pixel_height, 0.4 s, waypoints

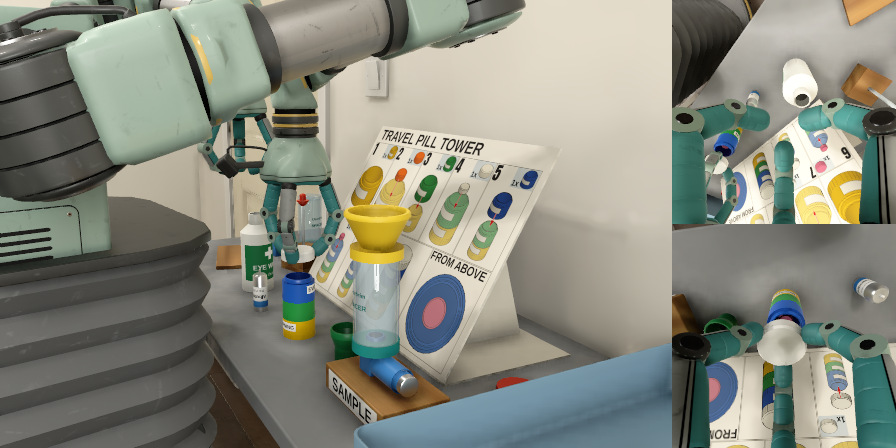R -52 217 808, 0 100 -1, 18 1 98, 37, tips 0 -29 146, 22 13 145, -23 13 145. L -151 142 985, 0 100 0, -16 0 99, 28, tips 0 22 132, 19 -11 132, -19 -11 132. Base. Camera 340, 0 22 98, 100 0 0

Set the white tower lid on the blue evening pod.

R296250119501499501485t500522490i476484486m524485486 L240173199500500500499t500500500i500500500m500500500 B500500500
